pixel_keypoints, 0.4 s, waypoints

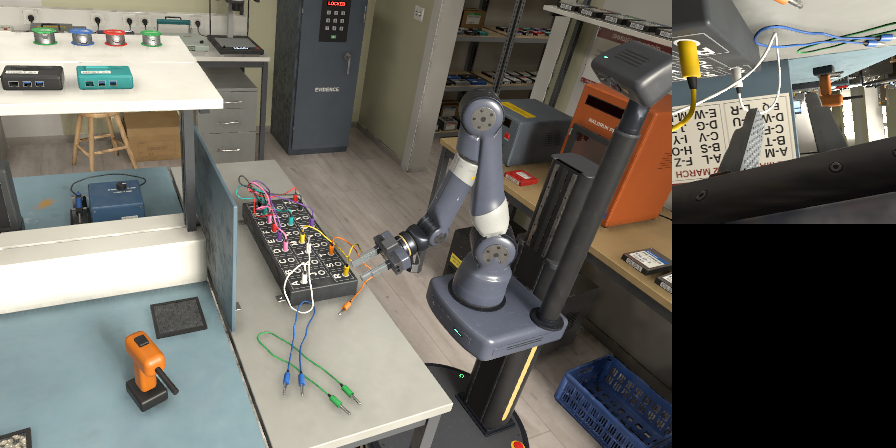R 64 119 1363, -87 47 -15, 44 63 -64, 40. Base. Camera 924, 12 -85 -52

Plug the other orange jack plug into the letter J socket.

R557559521517589531527609527 B500500500
